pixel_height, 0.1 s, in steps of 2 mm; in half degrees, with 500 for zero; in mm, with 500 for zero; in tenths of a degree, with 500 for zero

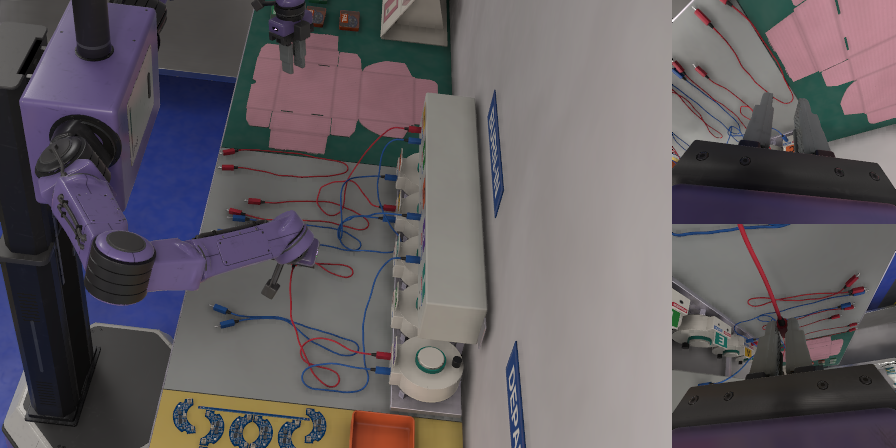R 46 1347 1281, 11 82 56, -98 0 20, 11. L 22 1297 1845, 12 98 -12, 69 0 72, 27. Base. Camera 2329, 6 70 71, 100 -9 0

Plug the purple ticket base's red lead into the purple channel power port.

R322243499501554499489 L293064516500500500500 B500500500
